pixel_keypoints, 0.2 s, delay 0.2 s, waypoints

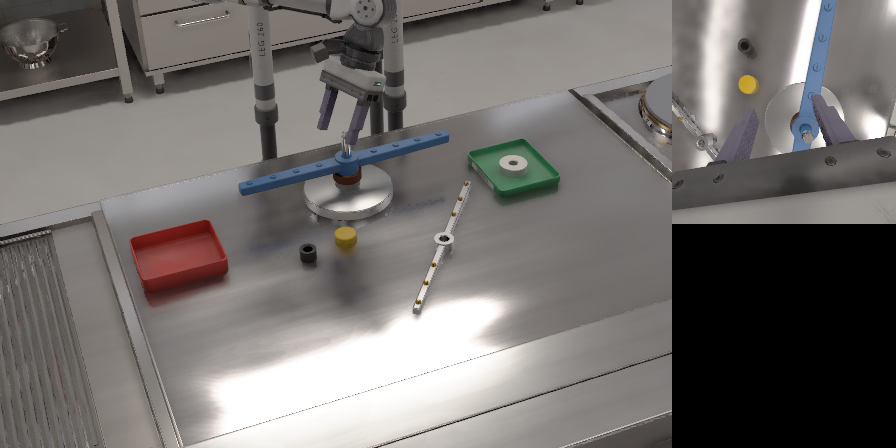R 3 -166 1864, -28 91 31, -69 -41 60, 62. Camera 1152, -4 -80 -60

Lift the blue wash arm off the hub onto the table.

R528248515524355516494329517
